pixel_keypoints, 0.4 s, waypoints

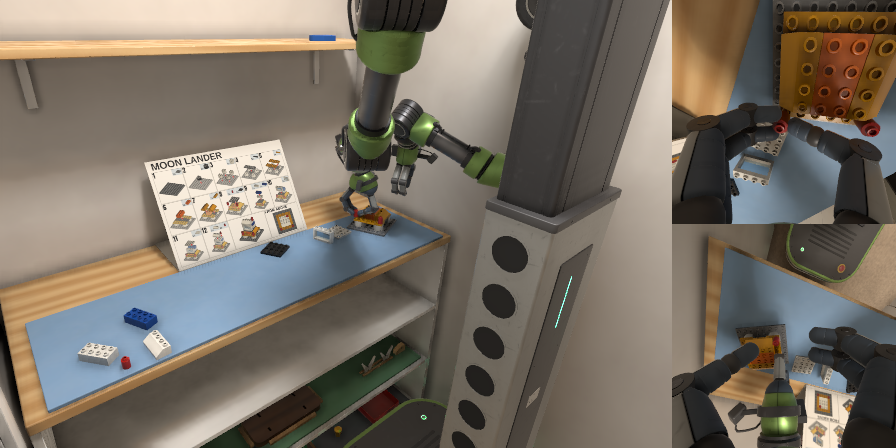R 196 -96 1242, -4 89 44, -42 39 -82, 49, tips 0 -34 130, 12 32 131, -12 32 131. L 65 -30 1365, -18 84 51, 87 37 -32, 5, tips 0 11 129, 12 -11 130, -12 -11 130. Base. Camera 626, 3 -90 -44

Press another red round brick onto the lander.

R572391498569444501564457493t500500500i500500500m500500499 L527435501522486502518483500t500496498i500504498m500505497 B500500500
